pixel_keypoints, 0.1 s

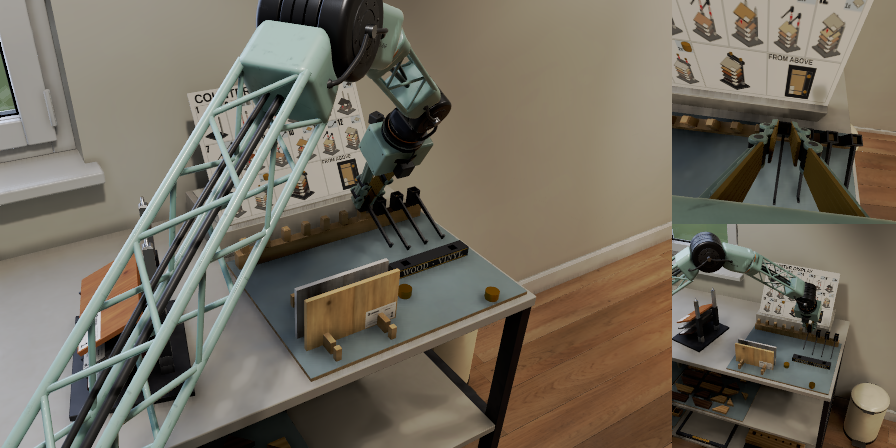R 67 -64 1440, -27 48 83, 87 -25 43, 22. Base. Camera 809, 2 -85 -53

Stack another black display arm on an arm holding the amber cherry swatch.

R543391482520439485531435481 B500500500
